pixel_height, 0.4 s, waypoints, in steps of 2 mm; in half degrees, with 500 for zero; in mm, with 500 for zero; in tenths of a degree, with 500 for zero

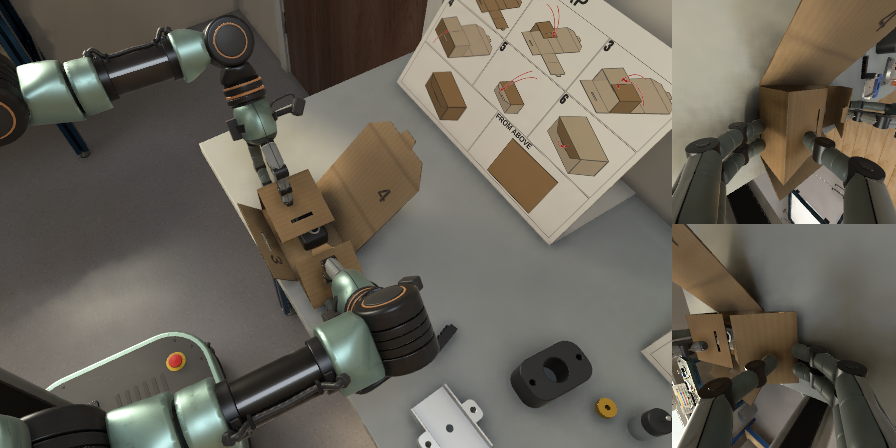R -8 671 300, -27 80 53, 36 60 -72, 16, tips 0 -16 145, 12 17 147, -12 17 147. L -93 662 466, 29 76 -58, 34 -65 -68, 40, tips 0 29 146, 12 -28 147, -12 -28 147. Base. Camera 1500, -1 85 52, 100 1 0

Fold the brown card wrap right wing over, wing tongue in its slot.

R332277427514500507497t500500500i500497499m500495499 L280194415501500501485t500490499i500501500m500501500 B501500500
